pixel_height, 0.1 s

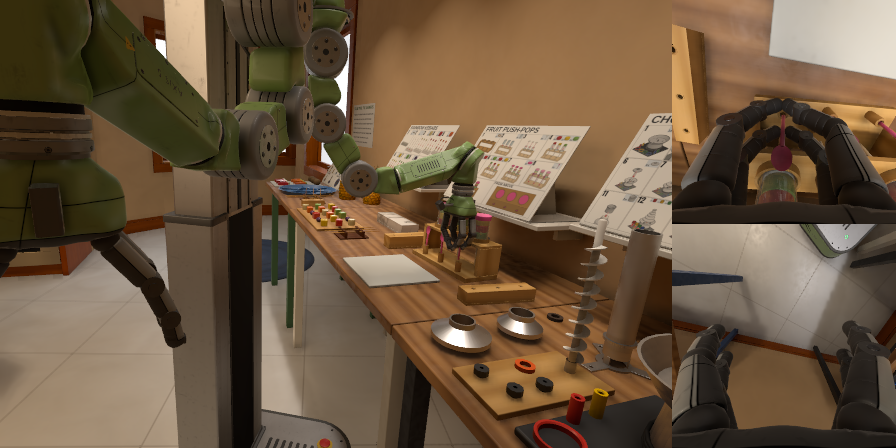R -202 176 270, 0 100 0, 83 0 55, 126, tips 18 -74 147, 18 74 147, -18 74 147, -18 -74 147. L 369 314 1075, 0 100 0, -43 0 90, 0, tips 18 4 146, 18 -9 146, -18 -10 146, -18 8 146. Base. Camera 415, 1 24 97, 100 -5 0

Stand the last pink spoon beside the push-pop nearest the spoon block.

R070344238500500500500i500500500m500500500 L455245097500500500500t500498498i500503499m500505498r500495498 B500500500
